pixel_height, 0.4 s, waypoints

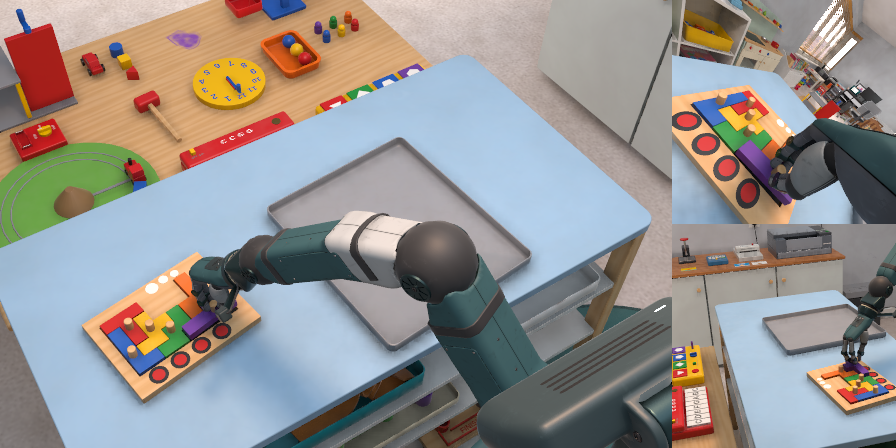R -214 1220 842, -4 100 -2, -77 -2 64, 6, tips 15 35 124, 24 55 125, 7 58 125. Base. Camera 1277, 0 77 64, 100 0 0

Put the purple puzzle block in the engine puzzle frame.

R212305053500500500494t499510497i499496499m499495498 B500500500
